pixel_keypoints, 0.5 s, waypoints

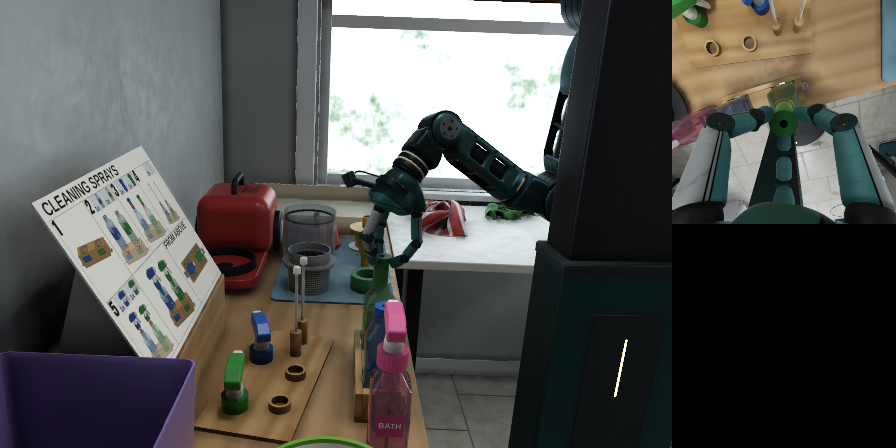R 84 57 1074, -20 92 32, 73 -8 68, 29, tips 0 -23 152, 20 11 152, -20 11 152. Base. Camera 602, 3 -95 -30

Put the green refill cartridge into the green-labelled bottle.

R560481510538574514550570505t500507497i491495496m510494495 B500500500
